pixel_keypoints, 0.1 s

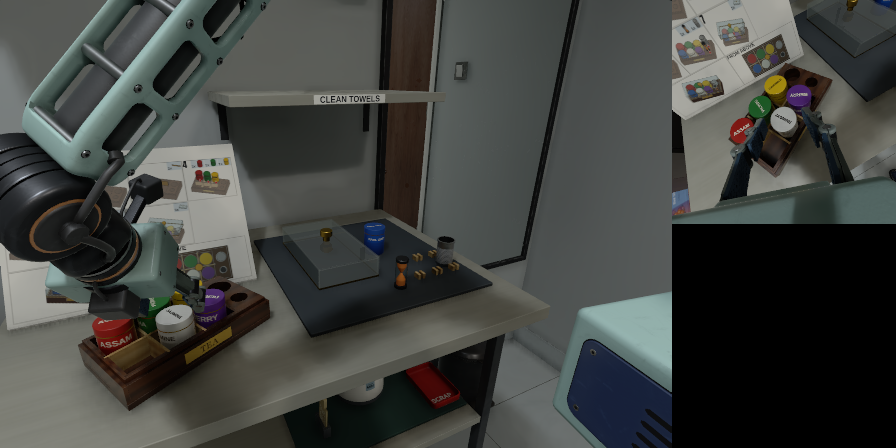R -229 107 500, -9 45 89, 99 -5 13, 62. Camera 393, 0 -93 -36

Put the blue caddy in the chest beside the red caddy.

R326544535323595527384588528
